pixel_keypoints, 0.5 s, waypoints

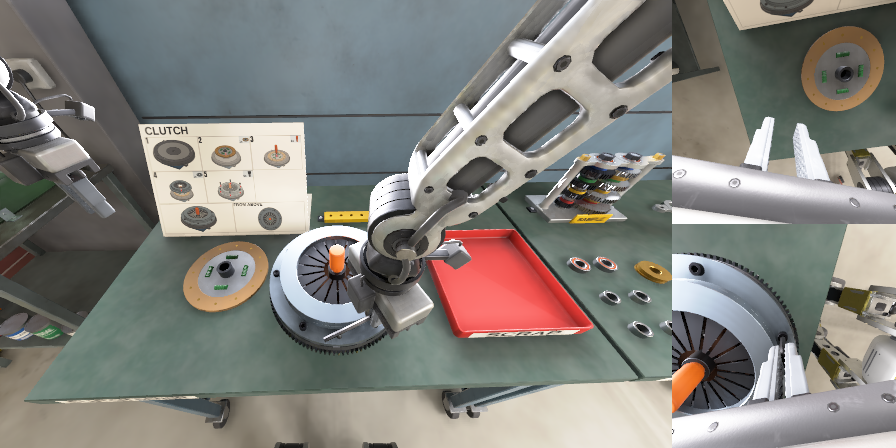R 61 141 349, 0 71 71, 42 64 -64, 5. L -419 -29 393, 0 71 70, 94 24 -25, 24. Base. Head 0 45. Camera 490, 0 -71 -71

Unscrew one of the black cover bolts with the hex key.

R550573505533628497543644511 B500500500
